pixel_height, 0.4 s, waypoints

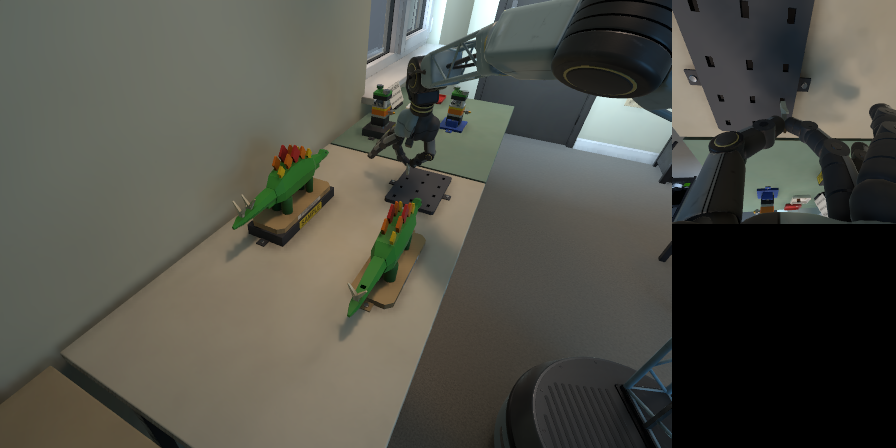R 235 495 957, 4 96 26, -90 -8 42, 0, tips 0 -11 174, 30 114 165, 0 10 177, -30 111 168. Base. Camera 569, 2 61 79, 100 -2 0

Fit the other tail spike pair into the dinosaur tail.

R404160104500474500500t500535476i500489507m500448457r500495504
